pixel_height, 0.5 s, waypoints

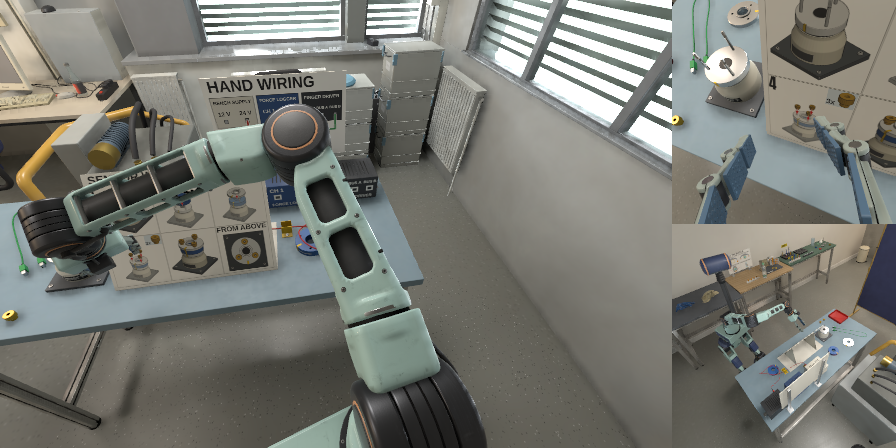R -498 511 411, -41 80 45, 75 1 67, 75. Base. Camera 667, 0 70 71, 100 0 0

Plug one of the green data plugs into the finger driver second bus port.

R111257155500500500500 B513556501
